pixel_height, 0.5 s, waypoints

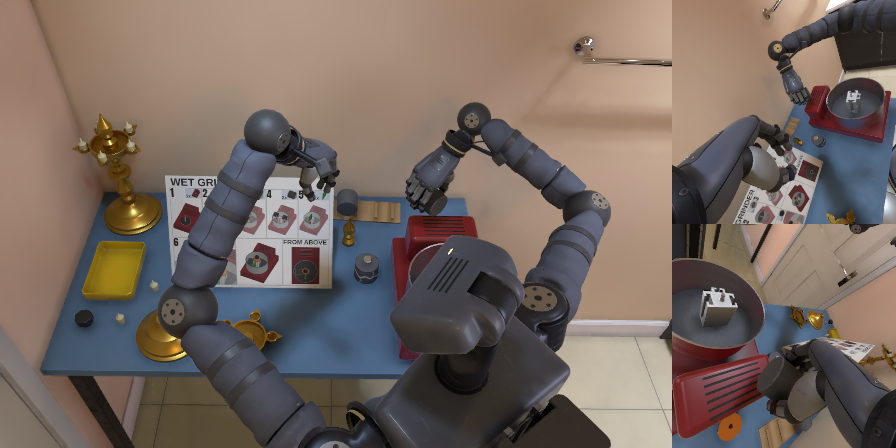R 256 1009 986, -1 99 13, -76 8 -64, 52, tips 16 14 124, 21 81 125, 4 81 125, -13 80 122, -27 76 109. L -13 793 794, 0 100 0, -64 0 -77, 20, tips 15 -30 124, 24 -65 125, 6 -65 125, -10 -41 66, -22 -39 59. Base. Camera 1254, 2 75 67, 100 -3 0

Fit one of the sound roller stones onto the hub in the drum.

R454228265503457497485t500546484i499474494m500484496r501494499l500501500 L316189461500500500501t500500500m500500500r500500500l500500499 B500500500
